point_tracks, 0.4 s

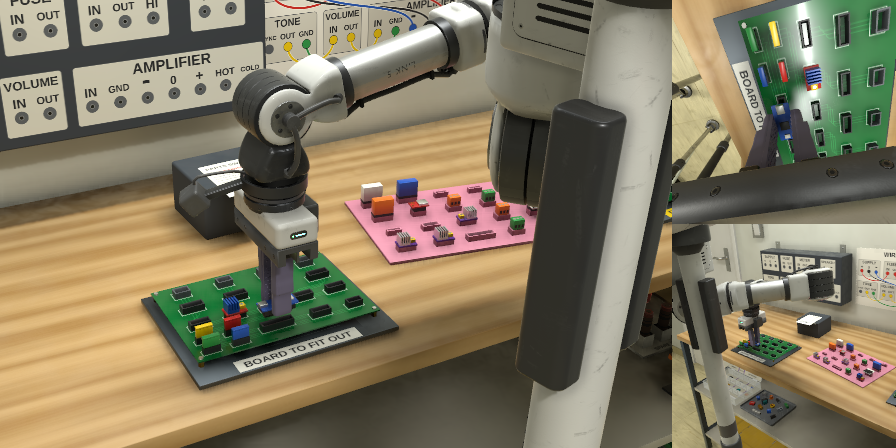R -66 81 1064, -1 88 47, -48 -42 77, 17. Base. Camera 628, 2 -88 -47
0: (273.5, 199.6, 1.008)
1: (282.4, 304.9, 1.050)
2: (268.1, 289.0, 1.078)
base: (0.000, 0.000, 0.000)

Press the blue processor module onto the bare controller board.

0: (274.0, 212.0, 1.015)
1: (279.5, 312.4, 1.063)
2: (271.7, 303.6, 1.079)
